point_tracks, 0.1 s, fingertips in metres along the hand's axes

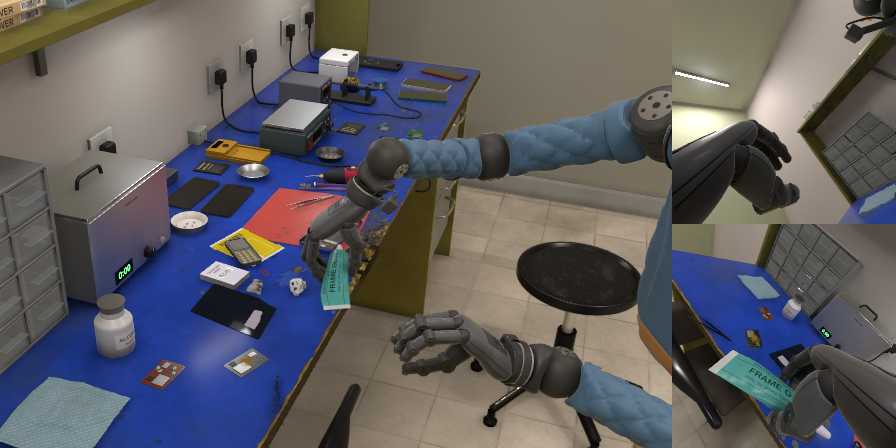R 0 81 1378, 10 88 46, -100 9 4, 34, tips 17 20 123, 26 73 124, 6 69 124, -14 66 120. L 99 180 1095, -95 32 4, 30 81 50, 30, tips 17 -24 124, 26 -70 125, 6 -70 125, -15 -70 121. Camera 1616, 3 -88 -48
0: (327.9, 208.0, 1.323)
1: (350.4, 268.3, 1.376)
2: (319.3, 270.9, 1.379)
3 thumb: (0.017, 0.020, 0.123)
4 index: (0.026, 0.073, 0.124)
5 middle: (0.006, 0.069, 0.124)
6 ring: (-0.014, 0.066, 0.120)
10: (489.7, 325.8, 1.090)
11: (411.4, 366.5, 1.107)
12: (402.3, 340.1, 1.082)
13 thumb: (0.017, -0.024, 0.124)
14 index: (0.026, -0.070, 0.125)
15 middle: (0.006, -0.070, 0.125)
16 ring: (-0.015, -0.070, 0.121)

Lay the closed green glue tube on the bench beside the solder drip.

0: (328.2, 198.1, 1.368)
1: (342.3, 257.9, 1.423)
2: (320.2, 258.4, 1.425)
3 thumb: (0.018, 0.031, 0.122)
4 index: (0.025, 0.066, 0.123)
5 middle: (0.006, 0.068, 0.124)
6 ring: (-0.014, 0.066, 0.121)
10: (489.8, 325.9, 1.090)
11: (411.5, 366.6, 1.107)
12: (402.4, 340.2, 1.082)
